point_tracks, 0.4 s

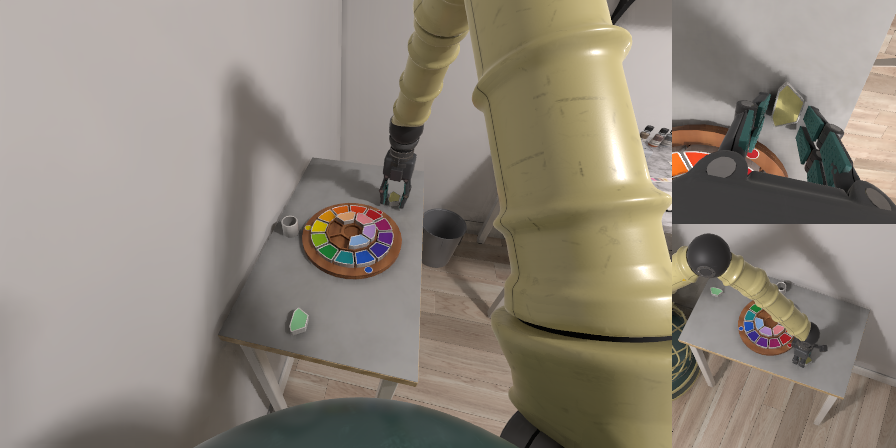R 178 -82 910, 0 71 70, 94 24 -25, 47. Base. Camera 609, 0 -71 -70
0: (398.7, 162.8, 0.826)
1: (382.2, 193.9, 0.918)
2: (403.8, 198.6, 0.901)
base: (0.000, 0.000, 0.000)

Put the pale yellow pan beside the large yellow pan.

0: (398.7, 162.8, 0.826)
1: (385.8, 194.7, 0.916)
2: (400.2, 197.9, 0.905)
